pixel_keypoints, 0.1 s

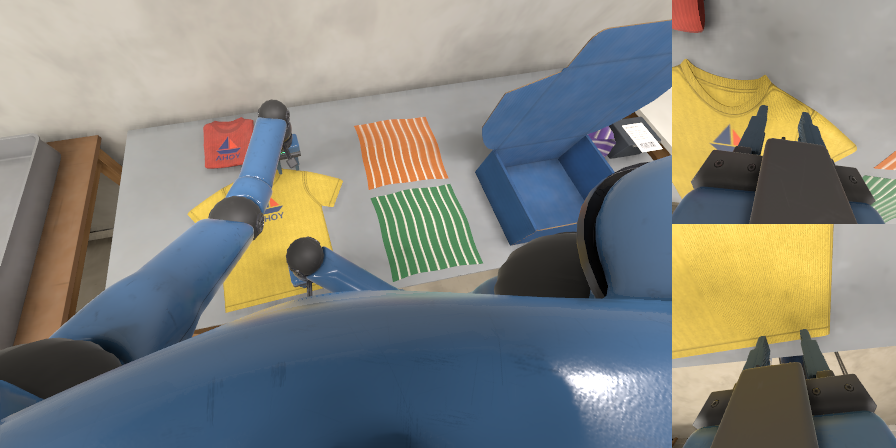R -62 154 749, 0 40 92, 97 -23 10, 45. L -158 -188 898, 0 40 92, 97 -23 10, 45. Base. Camera 1594, 0 -40 -92

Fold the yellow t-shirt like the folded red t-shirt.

R473567514 L446382512 B500500500
